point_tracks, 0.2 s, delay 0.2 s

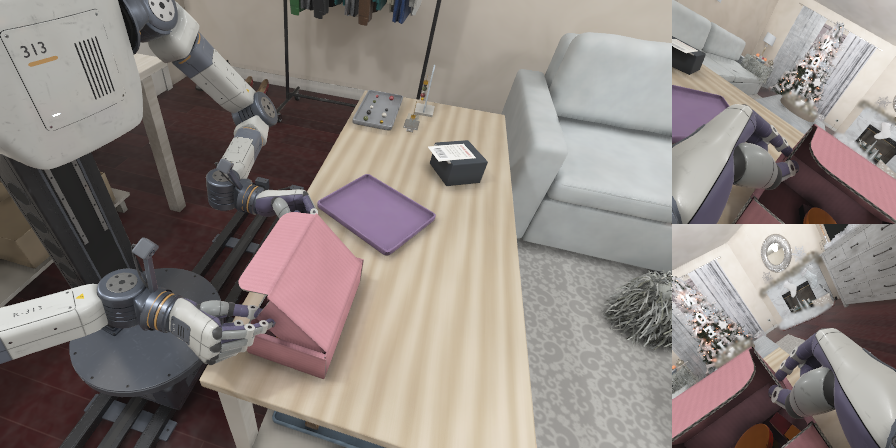R -114 153 603, 89 1 46, 40 44 -80, 0, tips 18 36 124, 18 58 126, 7 46 62, -10 43 56, -22 42 51. L -49 17 753, 53 76 -39, -85 47 -25, 0, tips 17 -38 125, 17 -60 127, 7 -45 62, -10 -43 56, -22 -42 51. Base. Camera 638, 6 -73 -68
0: (181.4, 328.1, 0.548)
1: (261.3, 315.4, 0.611)
2: (264.5, 323.7, 0.595)
3: (0.018, 0.036, 0.124)
4: (0.018, 0.058, 0.126)
5: (0.007, 0.046, 0.062)
6: (-0.010, 0.043, 0.056)
7: (-0.022, 0.042, 0.051)
10: (281.7, 187.8, 0.799)
11: (306.0, 234.0, 0.750)
12: (314.8, 229.3, 0.755)
13: (0.017, -0.038, 0.125)
14: (0.017, -0.060, 0.127)
15: (0.007, -0.045, 0.062)
16: (-0.010, -0.043, 0.056)
17: (-0.022, -0.042, 0.051)
base: (0.000, 0.000, 0.000)

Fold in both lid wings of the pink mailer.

0: (182.8, 329.3, 0.550)
1: (261.6, 315.5, 0.616)
2: (265.1, 323.5, 0.600)
3: (0.015, 0.044, 0.122)
4: (0.018, 0.047, 0.122)
5: (0.006, 0.045, 0.063)
10: (281.8, 189.3, 0.800)
11: (301.6, 238.1, 0.750)
12: (316.7, 230.3, 0.758)
13: (0.016, -0.027, 0.124)
14: (0.015, -0.070, 0.125)
15: (0.007, -0.045, 0.066)
16: (-0.010, -0.042, 0.059)
17: (-0.022, -0.040, 0.053)
